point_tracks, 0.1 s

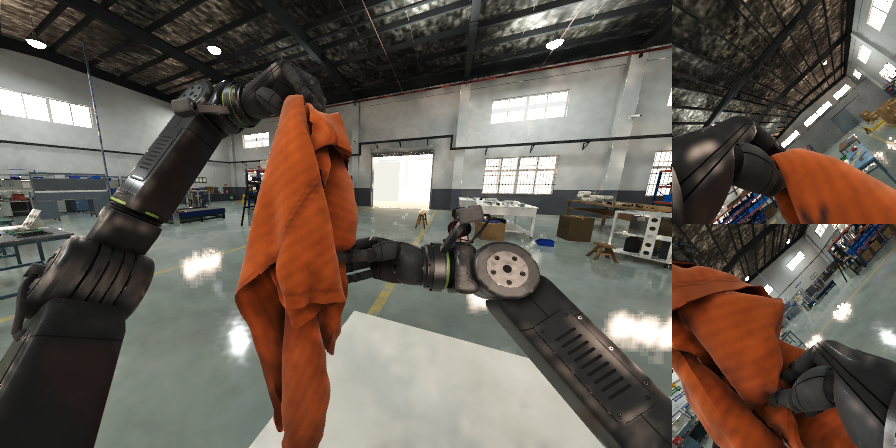R 3 45 307, -93 7 -37, -37 -17 91, 0, tips 14 35 105, 19 45 106, 4 44 106, -10 38 102, -23 40 92. L -30 -154 303, 77 61 -17, -54 77 33, 0, tips 14 -32 105, 19 -44 106, 4 -42 106, -10 -38 103, -24 -40 92. Base. Head 28 10. Camera 1467, 0 -98 -18
0: (407.7, 246.4, 0.351)
1: (339.9, 258.0, 0.298)
2: (334.3, 253.6, 0.317)
3: (0.014, 0.035, 0.105)
4: (0.019, 0.045, 0.106)
5: (0.004, 0.044, 0.106)
6: (-0.010, 0.038, 0.102)
7: (-0.023, 0.040, 0.092)
10: (250.3, 65.7, 0.324)
11: (309.4, 116.1, 0.306)
12: (316.8, 102.1, 0.299)
13: (0.014, -0.032, 0.105)
14: (0.019, -0.044, 0.106)
15: (0.004, -0.042, 0.106)
16: (-0.010, -0.038, 0.103)
17: (-0.024, -0.040, 0.092)
base: (0.000, 0.000, 0.000)
head: (0.487, 0.174)

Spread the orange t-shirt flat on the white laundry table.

0: (408.8, 233.8, 0.348)
1: (340.3, 243.0, 0.295)
2: (334.7, 239.4, 0.313)
3: (0.018, 0.075, 0.079)
4: (0.015, 0.021, 0.094)
5: (0.004, 0.031, 0.098)
6: (-0.010, 0.039, 0.102)
10: (249.8, 50.4, 0.320)
11: (309.5, 100.3, 0.303)
12: (317.0, 85.8, 0.296)
13: (0.019, -0.071, 0.081)
14: (0.015, -0.019, 0.093)
15: (0.004, -0.030, 0.099)
16: (-0.010, -0.039, 0.102)
17: (-0.023, -0.040, 0.092)
